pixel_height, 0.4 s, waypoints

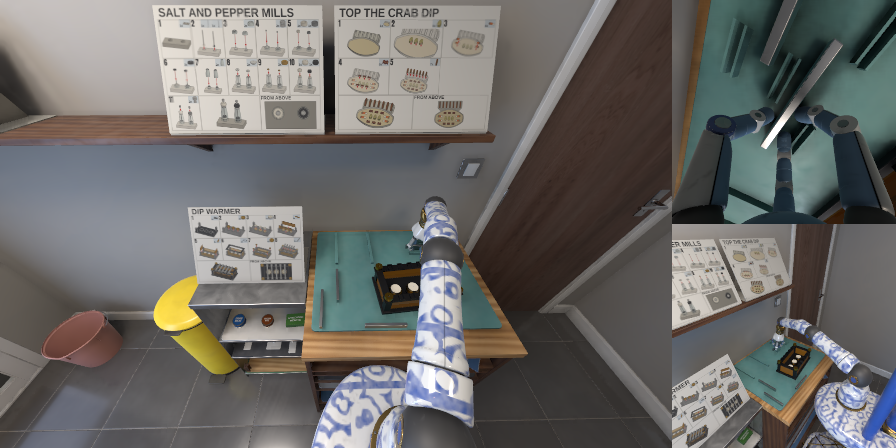R 359 726 695, 1 99 16, -1 16 -99, 29, tips 0 -22 147, 20 11 147, -19 11 147. Base. Camera 755, 0 65 76, 100 0 0

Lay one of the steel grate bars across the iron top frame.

R415245030500500500484t500509500i492496500m508495500 B500500500
